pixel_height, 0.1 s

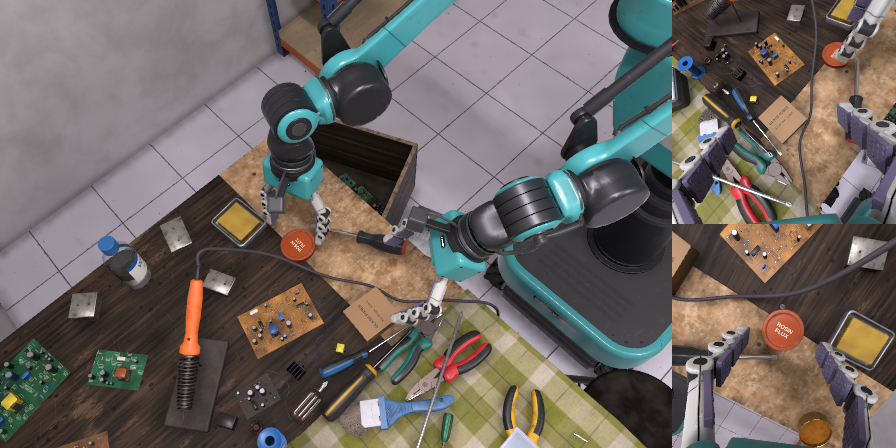R -140 921 485, -9 98 -18, -89 0 46, 83. L 20 860 353, -64 77 -3, -5 0 100, 116. Camera 987, -7 88 47, 100 8 0

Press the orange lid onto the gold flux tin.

R295228056 L391279127500500500499
